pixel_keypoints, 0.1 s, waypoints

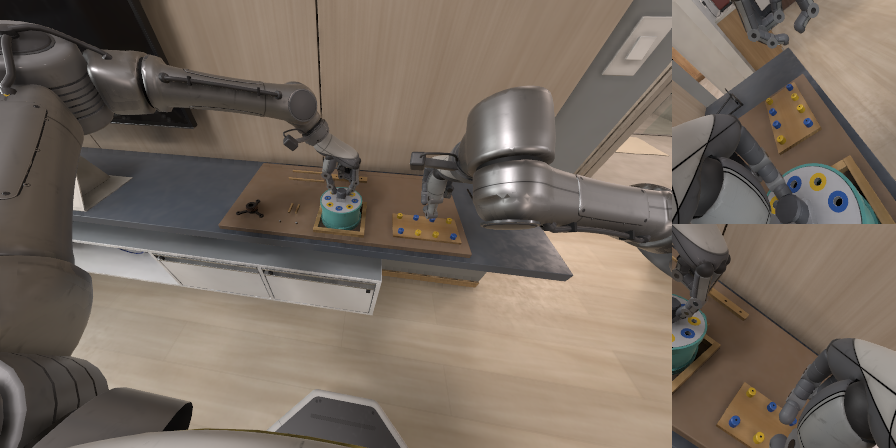R 190 -36 473, 0 70 72, 15 -71 69, 3, tips 17 37 122, 18 65 124, 7 47 80, -11 43 71. L 15 -90 598, -2 70 72, -100 -6 3, 11, tips 15 -32 134, 16 -69 135, 7 -49 67, -11 -46 60. Base. Head 9 45. Camera 480, 0 -70 -71

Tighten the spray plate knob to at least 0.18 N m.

R608396500589477504588469495i500499500m500500500r500500499 L507385499502446507507451493t501490497i502513496m500500500r500501500 B500500500 E501500
